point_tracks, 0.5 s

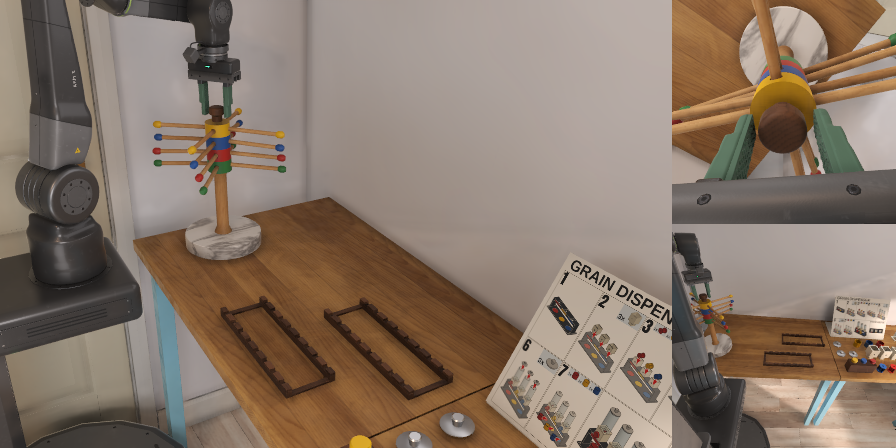R -278 -265 1558, -2 90 44, -95 -16 27, 46. Camera 800, 2 -90 -44
0: (212.7, 57.6, 1.505)
1: (228.4, 111.0, 1.549)
2: (202.8, 107.8, 1.567)

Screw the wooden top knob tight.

0: (212.9, 57.7, 1.506)
1: (229.5, 108.2, 1.571)
2: (201.8, 111.0, 1.546)
